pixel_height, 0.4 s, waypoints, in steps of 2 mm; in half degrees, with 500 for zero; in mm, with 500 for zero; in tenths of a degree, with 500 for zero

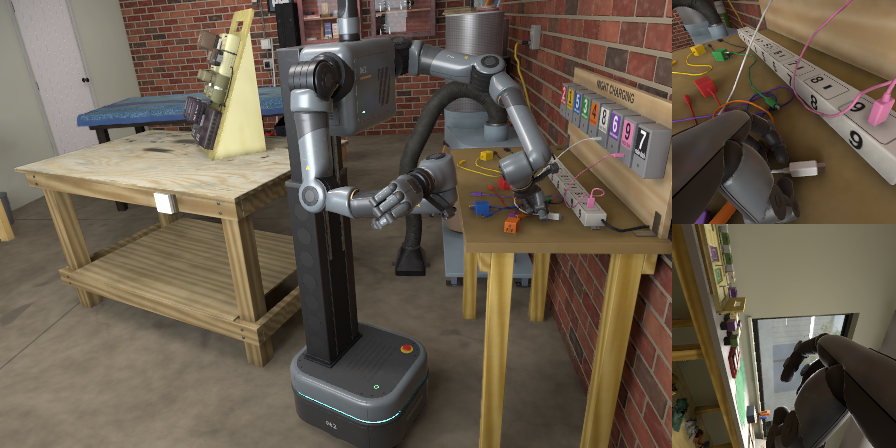R 41 383 881, -85 49 -21, -5 -47 -88, 16, tips 17 24 107, 26 69 109, 6 44 75, -13 40 67. L 563 577 1293, 38 90 -19, -29 -8 -95, 7, tips 17 -29 108, 25 -63 109, 6 -44 75, -13 -40 66. Base. Camera 1438, -3 39 92, 100 8 0

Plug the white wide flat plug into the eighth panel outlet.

R371225528500500500499t500500500i500500500m500500500r500500500 L544217431500500500494t500497500i500508500m500500500r500500499 B500500500
